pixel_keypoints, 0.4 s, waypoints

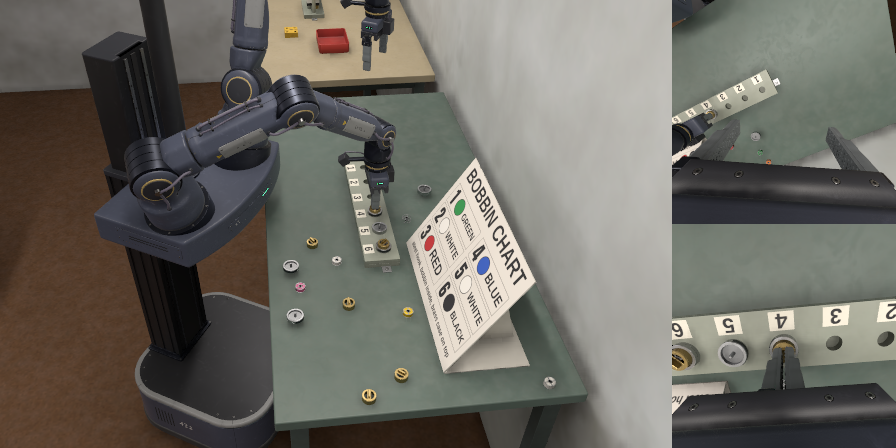R 106 -57 1765, 0 77 64, -11 -64 76, 3. L 108 -462 1801, 0 76 65, 41 -59 70, 110. Base. Camera 1155, 0 -76 -65

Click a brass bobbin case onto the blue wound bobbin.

R541413500539473498537461503 L540187500546236500530265500 B500500500
